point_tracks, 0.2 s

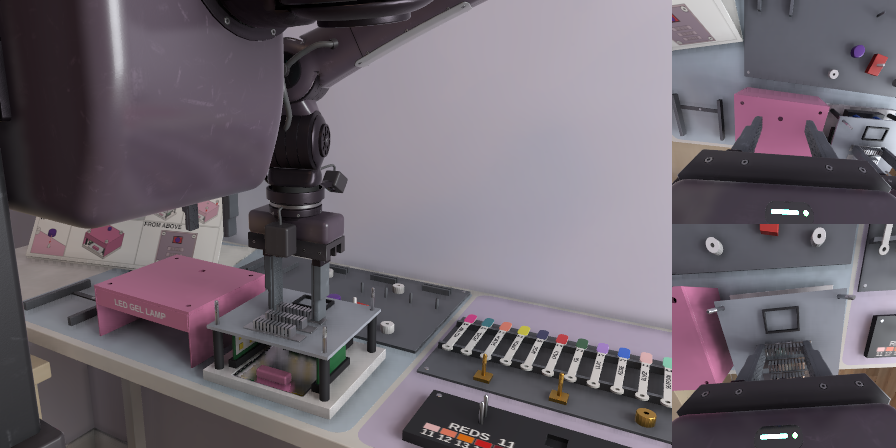R -50 102 723, -1 96 27, 88 13 -45, 53. L -189 1 863, -1 96 26, 89 13 -44, 61. Base. Camera 375, 1 -96 -27
0: (294.8, 211.4, 0.691)
1: (271.8, 298.0, 0.740)
2: (320.8, 309.3, 0.707)
10: (205.6, 144.1, 0.831)
11: (231.4, 227.4, 0.845)
12: (188.7, 220.5, 0.881)
base: (0.000, 0.000, 0.000)

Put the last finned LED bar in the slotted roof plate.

0: (294.6, 211.6, 0.691)
1: (267.2, 297.1, 0.743)
2: (326.0, 310.6, 0.704)
